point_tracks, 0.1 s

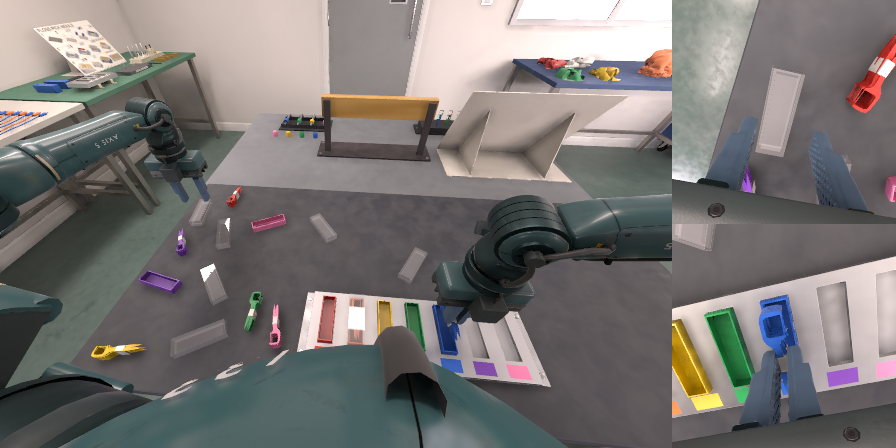R 200 154 405, -1 70 71, 100 7 -5, 8. L -370 -73 632, 0 69 72, 100 -4 4, 44. Base. Head 13 46. Camera 467, 0 -70 -72
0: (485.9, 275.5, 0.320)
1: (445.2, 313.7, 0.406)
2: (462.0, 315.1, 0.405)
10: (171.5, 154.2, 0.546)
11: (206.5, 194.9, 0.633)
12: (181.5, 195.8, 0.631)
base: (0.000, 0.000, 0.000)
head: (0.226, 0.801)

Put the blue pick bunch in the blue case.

0: (486.1, 275.4, 0.320)
1: (447.5, 313.7, 0.406)
2: (459.9, 314.8, 0.405)
10: (171.8, 156.0, 0.556)
11: (206.0, 195.6, 0.644)
12: (181.4, 196.4, 0.641)
